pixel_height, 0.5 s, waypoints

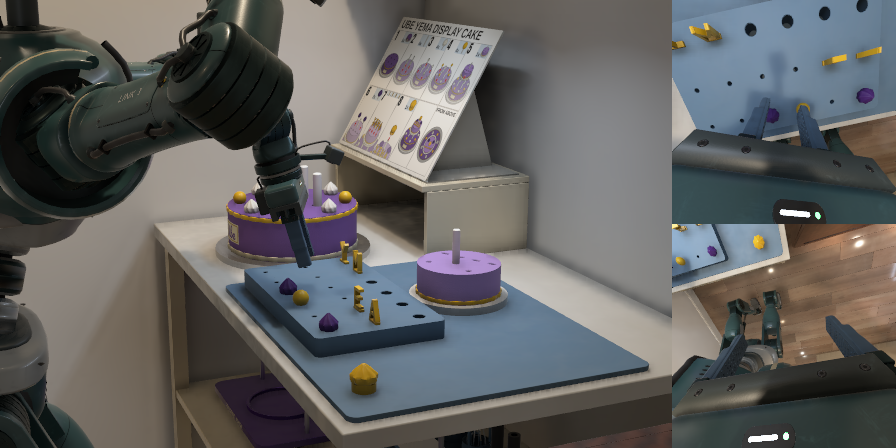R -102 182 1152, 0 100 0, 36 0 -93, 110. L -51 455 1546, 26 97 0, -5 1 -100, 39. Base. Camera 557, 0 26 97, 100 1 0

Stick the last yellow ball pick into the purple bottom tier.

R243116375 L298275081500506500500
